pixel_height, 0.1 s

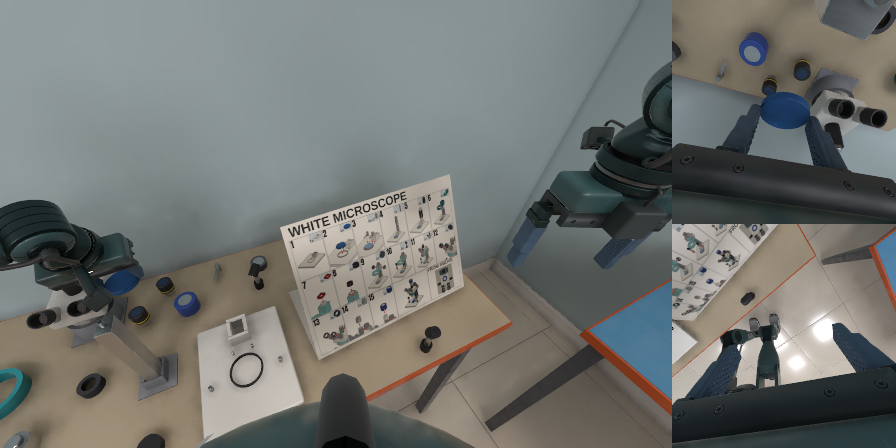R 305 280 249, -1 100 0, 100 1 -2, 110. L -411 419 322, -21 91 36, -88 -1 -48, 54. Base. Camera 610, 0 66 75, 100 0 0

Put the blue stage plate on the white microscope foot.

R560256330 L117276191500500500490 B504474475
